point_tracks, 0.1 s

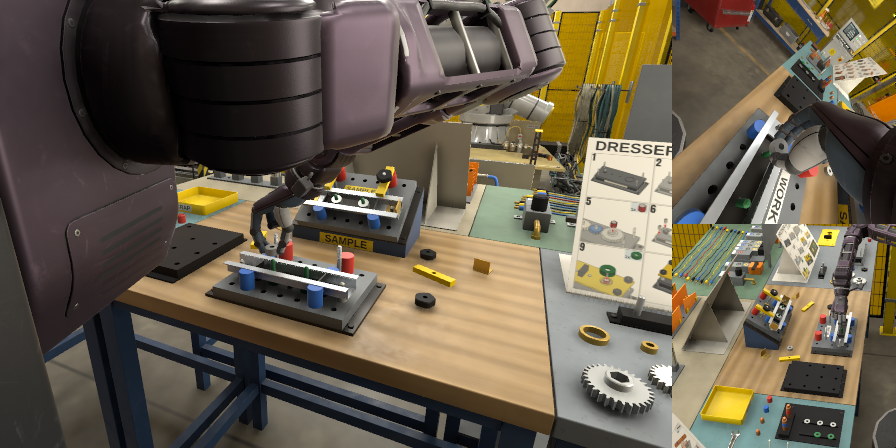R -107 38 683, -3 94 34, -92 -16 36, 16, tips 12 25 104, 20 53 106, 4 54 105, -8 36 47, -18 35 43. Base. Camera 366, 2 -94 -34
0: (269.8, 175.8, 0.642)
1: (280.6, 247.8, 0.676)
2: (262.2, 243.9, 0.689)
3: (0.012, 0.025, 0.104)
4: (0.020, 0.053, 0.106)
5: (0.004, 0.054, 0.105)
6: (-0.008, 0.036, 0.047)
7: (-0.018, 0.035, 0.043)
base: (0.000, 0.000, 0.000)

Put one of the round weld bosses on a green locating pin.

0: (269.1, 178.6, 0.644)
1: (276.0, 249.5, 0.680)
2: (265.2, 247.1, 0.688)
3: (0.015, 0.044, 0.098)
4: (0.018, 0.042, 0.102)
5: (0.004, 0.045, 0.101)
7: (-0.018, 0.036, 0.043)
